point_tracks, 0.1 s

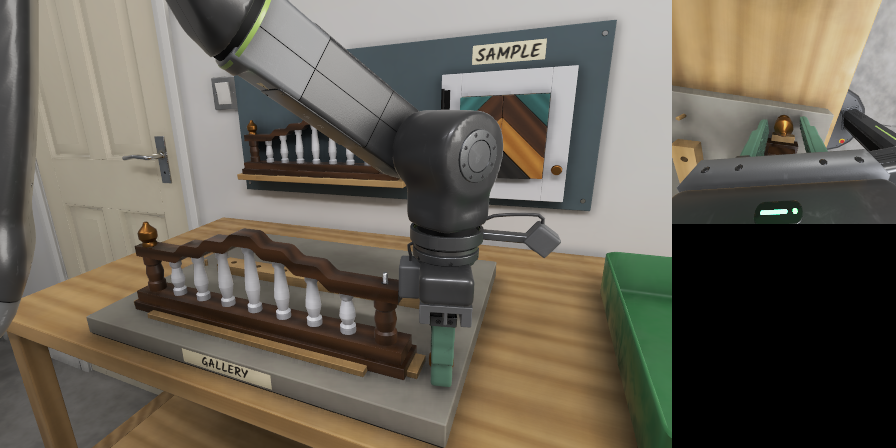R 115 146 446, 4 95 30, -22 30 -93, 44. Camera 327, -5 -95 -30
0: (444.0, 254.7, 0.410)
1: (439.2, 340.2, 0.476)
2: (440.5, 376.0, 0.416)

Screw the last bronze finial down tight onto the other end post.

0: (443.8, 254.4, 0.410)
1: (439.6, 350.0, 0.457)
2: (440.0, 363.5, 0.434)
